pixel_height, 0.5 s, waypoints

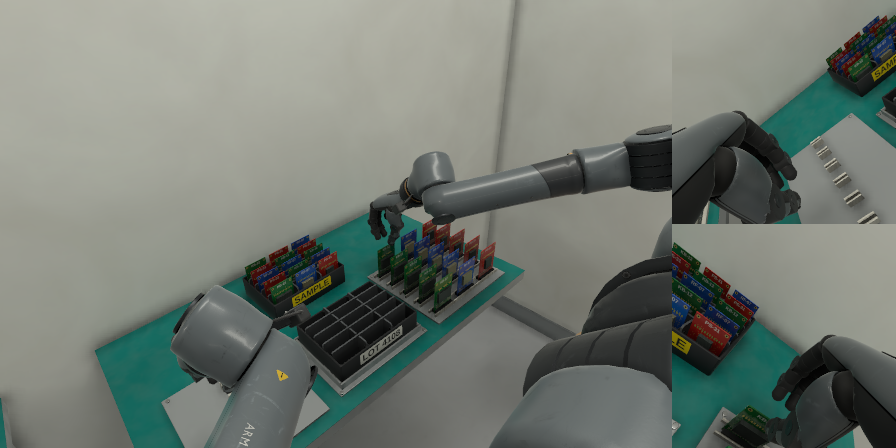R 69 533 814, -5 100 5, -62 -7 78, 18, tips 17 30 124, 25 64 125, 6 64 124, -13 40 67. L -196 466 388, -5 100 6, 63 8 -77, 10, tips 16 -34 123, 25 -60 124, 6 -60 124, -13 -40 67. Camera 643, -5 52 86, 100 9 0

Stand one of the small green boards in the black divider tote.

R385245082500499500489t500505500i499494500m500495500r500500500 L223376177500500500499t500500500i500500500m500500500r500500500
